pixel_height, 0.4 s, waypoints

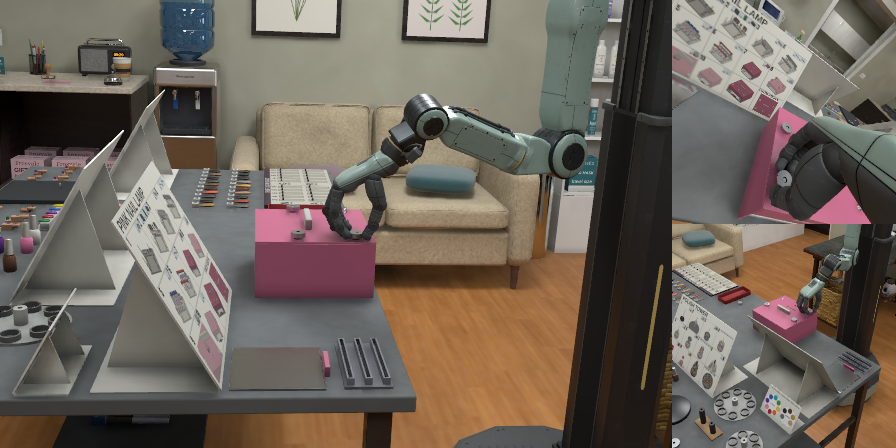R 54 442 1511, 0 100 -1, -98 0 17, 25, tips 20 33 147, 29 72 147, 6 82 149, -16 77 145. Base. Camera 577, 1 27 96, 100 -4 0

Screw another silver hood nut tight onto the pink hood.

R355232131501467500497t501506500i498504502m500499500r500500500 B500500500
